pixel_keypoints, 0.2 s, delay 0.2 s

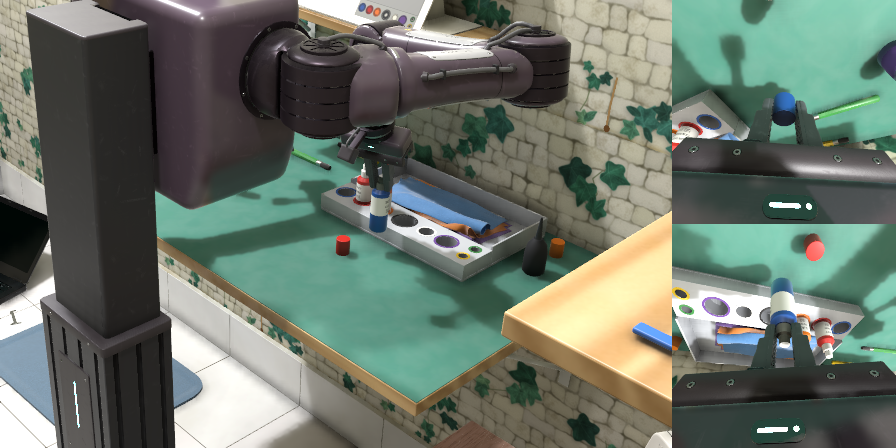R 79 -74 1645, 12 66 74, -90 -25 36, 16. L -100 -161 1890, 20 83 52, -25 -47 84, 24. Base. Camera 852, 5 -88 -48

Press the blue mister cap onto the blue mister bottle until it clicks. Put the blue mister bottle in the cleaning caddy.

R507335533516410535505407530 L434295501447373496450379507
